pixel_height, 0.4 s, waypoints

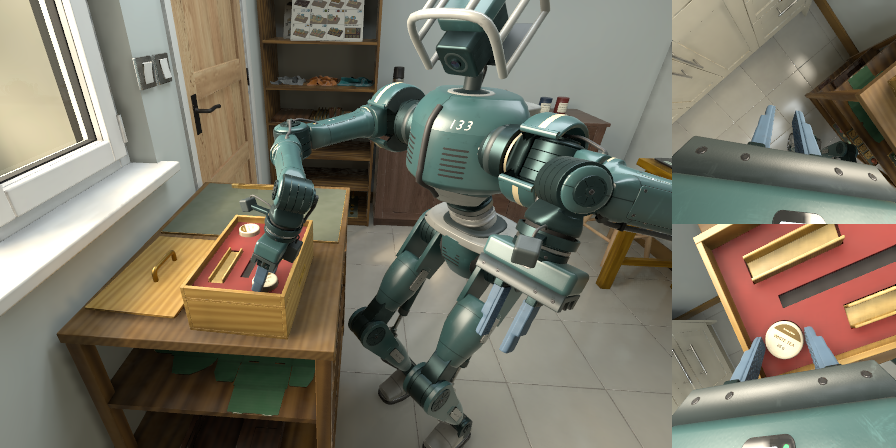R -139 464 609, -33 94 10, 28 0 96, 56. L 217 362 356, -28 94 -20, -56 1 83, 26. Base. Camera 578, 1 49 87, 100 -1 0

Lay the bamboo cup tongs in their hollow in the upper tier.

R264267133 L496333217 B500500500
